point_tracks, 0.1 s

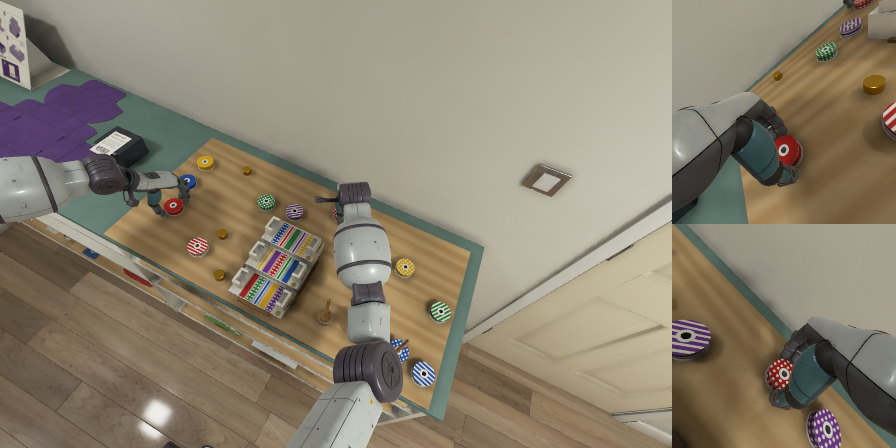R 19 -46 1137, -11 57 82, 11 -81 58, 62, tips 22 17 154, 30 99 155, 6 100 155. L -548 -67 1079, -10 56 82, -60 62 -50, 64, tips 21 -16 154, 30 -100 155, 5 -100 155. Base. Camera 944, 10 -56 -82
0: (344.9, 187.7, 1.039)
1: (339.2, 219.3, 1.114)
2: (341.6, 201.0, 1.161)
3: (0.022, 0.017, 0.154)
4: (0.030, 0.099, 0.155)
5: (0.006, 0.100, 0.155)
10: (159.6, 179.1, 0.980)
11: (161.0, 210.6, 1.058)
12: (182.3, 195.9, 1.099)
13: (0.021, -0.016, 0.154)
14: (0.030, -0.100, 0.155)
15: (0.005, -0.100, 0.155)
base: (0.000, 0.000, 0.000)

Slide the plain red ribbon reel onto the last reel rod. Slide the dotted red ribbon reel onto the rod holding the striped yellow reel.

0: (345.0, 188.7, 1.043)
1: (339.5, 219.1, 1.121)
2: (341.6, 202.7, 1.163)
3: (0.022, 0.020, 0.154)
4: (0.030, 0.094, 0.155)
5: (0.006, 0.095, 0.155)
10: (160.3, 180.7, 0.985)
11: (163.1, 210.9, 1.066)
12: (181.6, 198.0, 1.103)
13: (0.021, -0.019, 0.154)
14: (0.030, -0.095, 0.155)
15: (0.005, -0.094, 0.155)
